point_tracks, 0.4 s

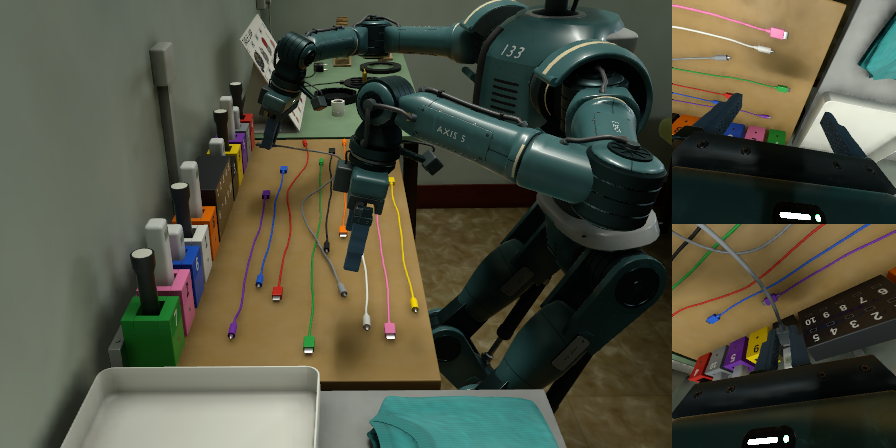R -143 -177 1517, -31 81 50, -28 42 -86, 16. L 24 25 1004, -19 88 43, -4 43 -90, 110. Base. Camera 638, -2 -90 -43
0: (283.5, 89.7, 1.456)
1: (271.1, 137.5, 1.532)
2: (265.1, 142.9, 1.501)
10: (370.3, 163.0, 0.952)
11: (351.5, 262.8, 0.946)
12: (352.8, 220.9, 1.063)
base: (0.000, 0.000, 0.000)

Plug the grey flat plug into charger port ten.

0: (269.9, 129.6, 1.468)
1: (254.1, 178.2, 1.527)
2: (252.8, 181.7, 1.509)
10: (370.3, 163.1, 0.952)
11: (351.5, 262.9, 0.946)
12: (352.8, 220.9, 1.063)
